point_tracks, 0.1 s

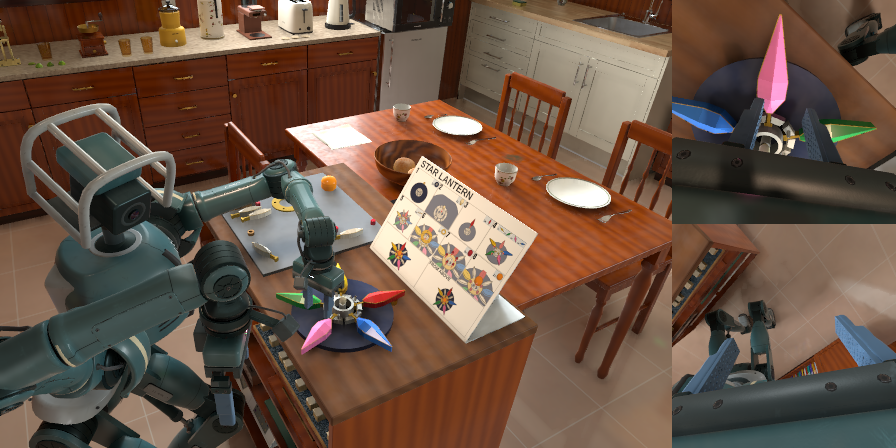R -149 233 788, -3 83 55, -1 55 -83, 110. L -41 191 1227, -2 84 55, -80 -34 49, 45. Base. Camera 911, 2 -83 -55
0: (226.8, 321.5, 0.722)
1: (240.9, 348.3, 0.842)
2: (225.7, 419.1, 0.734)
10: (317.3, 264.8, 1.161)
11: (306.1, 300.5, 1.243)
12: (328.3, 312.4, 1.211)
base: (0.000, 0.000, 0.000)

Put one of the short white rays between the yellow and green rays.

0: (226.8, 321.3, 0.722)
1: (240.9, 348.2, 0.842)
2: (225.7, 418.9, 0.734)
10: (309.5, 253.9, 1.186)
11: (300.8, 288.5, 1.272)
12: (318.7, 302.3, 1.232)
